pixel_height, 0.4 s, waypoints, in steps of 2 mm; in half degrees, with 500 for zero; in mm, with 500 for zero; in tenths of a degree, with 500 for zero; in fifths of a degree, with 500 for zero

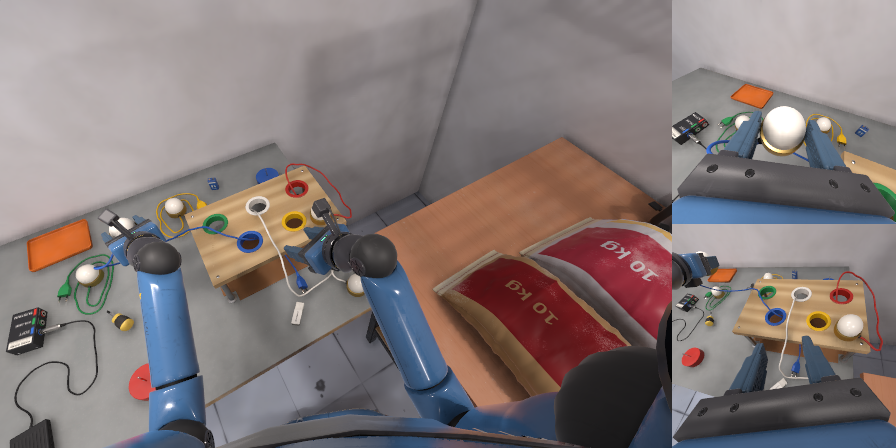R -75 602 373, -61 62 50, 64 0 77, 50. L -492 636 428, -71 40 58, 66 10 74, 61. Base. Head -8 55. Camera 1733, 0 82 57, 100 0 0

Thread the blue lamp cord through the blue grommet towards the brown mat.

R300242565 L149252492494509484490 B500500500 E500500
